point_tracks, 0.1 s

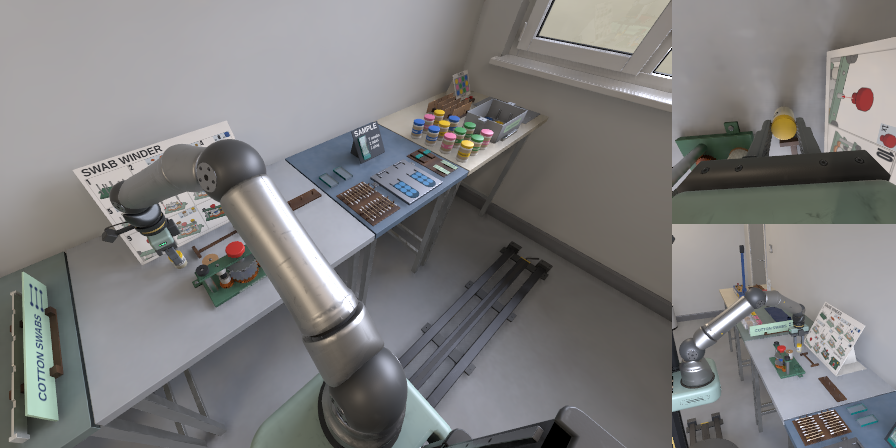R -465 90 773, 0 68 73, -63 -57 53, 34. Base. Camera 675, 0 -68 -73
0: (153.1, 226.4, 0.685)
1: (176.7, 260.3, 0.759)
2: (170.8, 248.5, 0.788)
base: (0.000, 0.000, 0.000)

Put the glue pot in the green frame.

0: (153.6, 221.2, 0.674)
1: (177.4, 256.0, 0.749)
2: (171.7, 244.6, 0.776)
